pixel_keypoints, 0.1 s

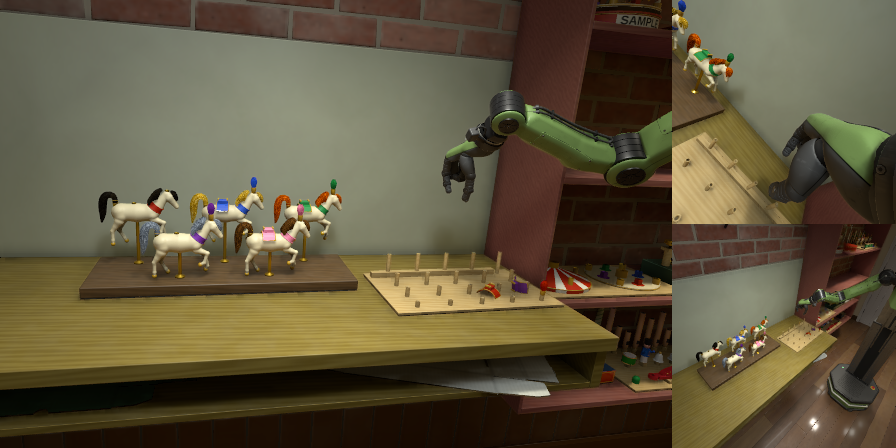R 279 -74 1099, -1 92 39, -43 -35 83, 27, tips 15 18 125, 15 77 125, 6 43 74, -10 40 66. Base. Camera 412, 7 -97 -25

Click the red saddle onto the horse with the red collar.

R625374500625455503614447497t500500500i500499500m500500500r500500500 B472500499
